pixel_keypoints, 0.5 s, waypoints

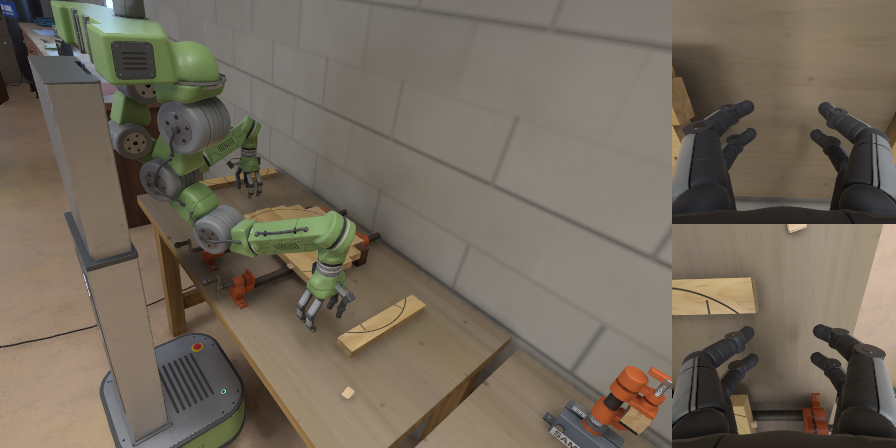R -35 231 936, -13 84 52, -76 25 -60, 65, tips 18 -41 147, 18 41 147, -18 41 146, -18 -40 146. L -355 -139 1509, -12 85 51, -64 -46 62, 72, tips 18 46 147, 18 -42 147, -18 -42 147, -18 42 147. Base. Camera 807, 13 -85 -52

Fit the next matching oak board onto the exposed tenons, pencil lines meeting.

R491580500499624503471646498t500500500i500500500m500500500r500500500 L406385607403418599411428608t500496500i500500499m500500499r500501499 B500500500
